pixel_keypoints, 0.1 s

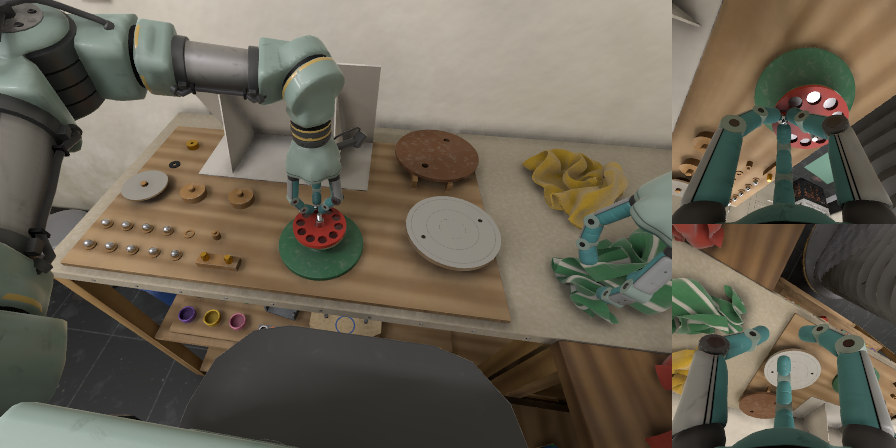R 332 61 353, 0 64 77, -99 -11 9, 40, tips 0 -28 146, 24 14 147, -24 14 147. L -37 -37 561, 0 64 77, 87 38 -31, 10, tips 0 12 146, 12 -7 146, -12 -7 146. Base. Head 8 50. Camera 1358, 0 -64 -77

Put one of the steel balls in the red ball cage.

R865471500803579499746569501t500500500i500500500m500500500 L476392498484472501475467495t500499499i497501498m504502498 B500500500
